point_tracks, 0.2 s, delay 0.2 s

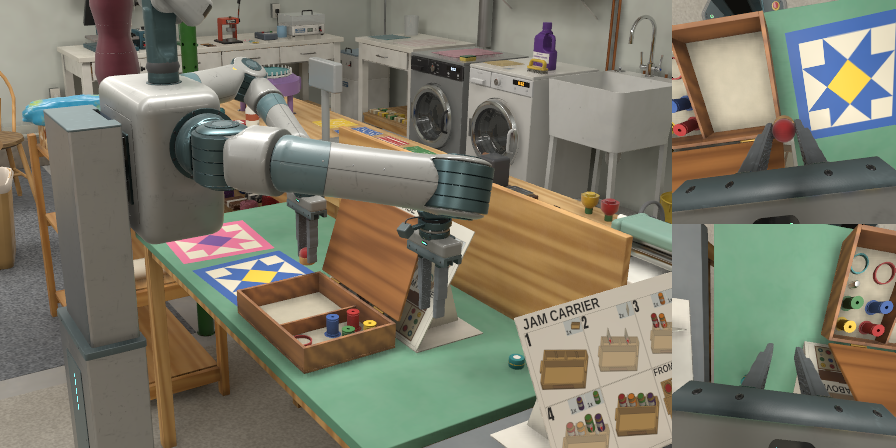R 204 178 1786, 0 94 34, -51 -29 81, 39. L -74 79 2152, 1 94 35, -51 -30 81, 40. Base. Camera 913, 0 -94 -34
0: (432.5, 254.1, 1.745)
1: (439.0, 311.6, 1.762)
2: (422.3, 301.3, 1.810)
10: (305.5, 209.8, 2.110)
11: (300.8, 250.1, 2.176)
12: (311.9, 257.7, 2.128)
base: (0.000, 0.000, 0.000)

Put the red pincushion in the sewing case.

0: (432.5, 254.1, 1.745)
1: (439.0, 311.6, 1.762)
2: (422.3, 301.2, 1.810)
10: (299.4, 224.4, 2.008)
11: (295.0, 266.8, 2.071)
12: (305.5, 274.4, 2.026)
